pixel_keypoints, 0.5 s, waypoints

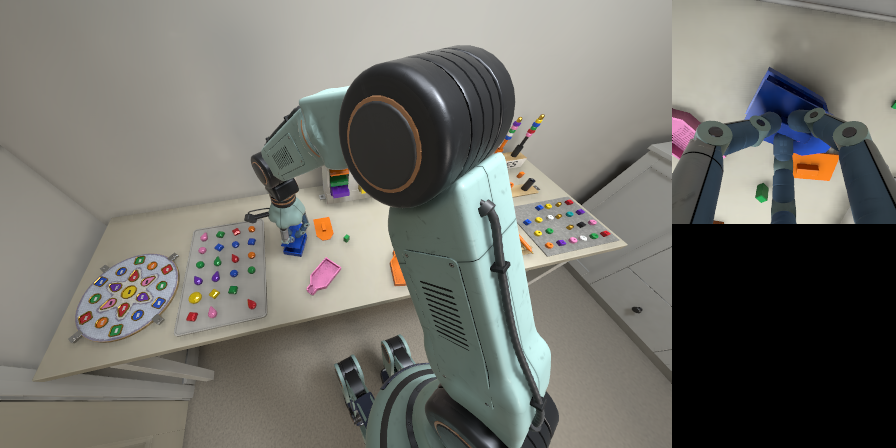R -127 33 670, -1 61 79, 17 -78 60, 9, tips 0 -12 146, 12 6 147, -11 6 146. Base. Camera 612, 0 -61 -79

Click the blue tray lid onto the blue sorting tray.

R450479506456522512457513503t500507496i487495493m513495494 B500500500
